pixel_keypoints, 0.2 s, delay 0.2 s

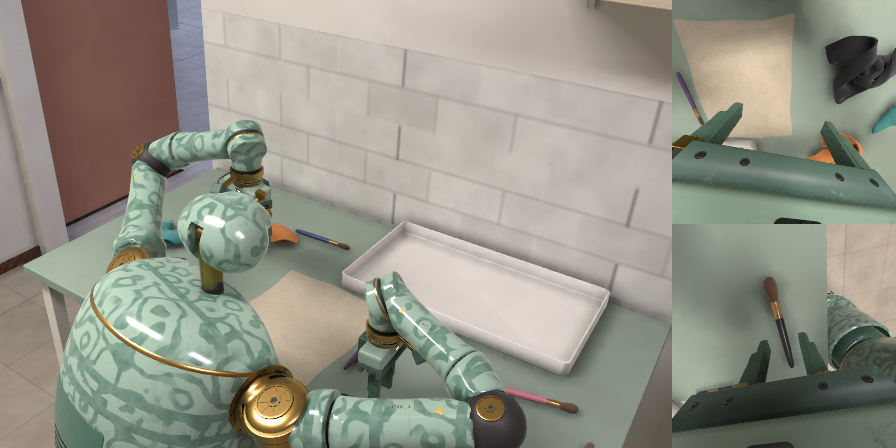R 82 307 1276, -3 87 49, -52 41 -75, 40. L -187 15 1489, -2 87 50, -65 -40 65, 110. Base. Camera 972, 2 -87 -50

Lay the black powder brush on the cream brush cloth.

R545694516548753515534783515 L411435500 B500500500
